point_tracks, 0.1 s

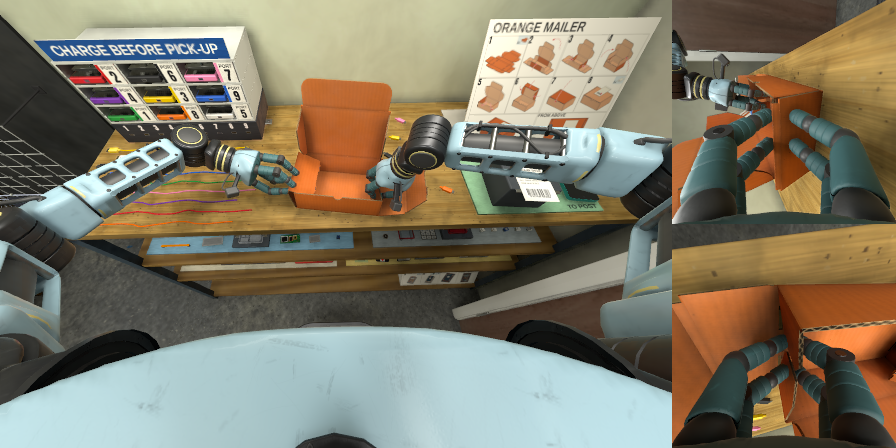R 113 -91 593, -19 20 96, -98 -15 -16, 0, tips 18 -2 129, 19 11 131, -19 11 131, -19 -1 127. L -115 -105 561, 90 29 32, -41 39 82, 15, tips 19 13 130, 19 -18 132, -19 -18 132, -19 14 130. Base. Camera 1352, 0 -48 -88
0: (398.8, 168.5, 0.478)
1: (381.5, 189.1, 0.595)
2: (374.3, 187.7, 0.592)
3: (0.018, -0.002, 0.129)
4: (0.019, 0.011, 0.131)
5: (-0.019, 0.011, 0.131)
6: (-0.019, -0.001, 0.127)
10: (238.6, 162.8, 0.523)
11: (287.1, 184.5, 0.575)
12: (290.6, 176.8, 0.546)
13: (0.019, 0.013, 0.130)
14: (0.019, -0.018, 0.132)
15: (-0.019, -0.018, 0.132)
16: (-0.019, 0.014, 0.130)
base: (0.000, 0.000, 0.000)

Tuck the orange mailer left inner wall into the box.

0: (398.1, 170.2, 0.484)
1: (381.2, 190.6, 0.601)
2: (374.1, 189.3, 0.598)
3: (0.019, 0.016, 0.118)
4: (0.019, -0.022, 0.111)
5: (-0.019, -0.023, 0.109)
6: (-0.019, 0.021, 0.112)
10: (242.0, 163.9, 0.526)
11: (289.7, 185.2, 0.577)
12: (292.2, 181.0, 0.561)
13: (0.019, 0.009, 0.129)
14: (0.019, -0.004, 0.127)
15: (-0.019, -0.004, 0.127)
16: (-0.019, 0.006, 0.128)
